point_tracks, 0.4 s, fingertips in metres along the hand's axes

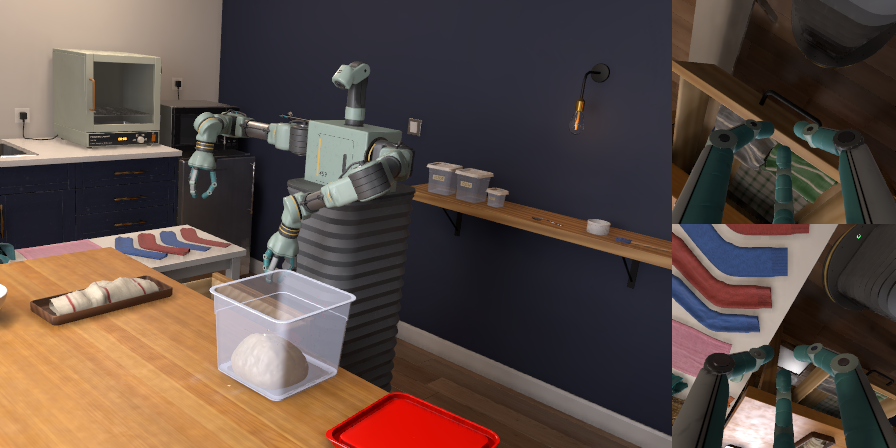R -481 -106 2373, -17 97 14, 70 23 -68, 27, tips 0 -22 147, 19 11 146, -18 10 146. L -189 159 2042, -33 87 37, 92 20 33, 27, tips 0 22 147, 19 -11 146, -18 -11 146. Base. Camera 1579, 9 -96 -25
0: (202.0, 158.6, 2.356)
1: (193.2, 191.3, 2.389)
2: (200.7, 193.9, 2.357)
3 thumb: (0.000, -0.022, 0.147)
4 index: (0.019, 0.011, 0.146)
5 middle: (-0.018, 0.010, 0.146)
10: (283.9, 241.6, 1.997)
11: (279.4, 277.3, 2.050)
12: (264.5, 274.5, 2.034)
13 thumb: (0.000, 0.022, 0.147)
14 index: (0.019, -0.011, 0.146)
15 middle: (-0.018, -0.011, 0.146)
base: (0.000, 0.000, 0.000)

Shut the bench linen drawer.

0: (200.6, 159.1, 2.352)
1: (192.1, 191.9, 2.385)
2: (199.5, 194.5, 2.354)
3 thumb: (0.000, -0.021, 0.147)
10: (282.6, 242.5, 1.994)
11: (278.3, 278.2, 2.047)
12: (263.3, 275.5, 2.031)
14 index: (0.018, -0.011, 0.146)
base: (-0.018, 0.000, -0.001)
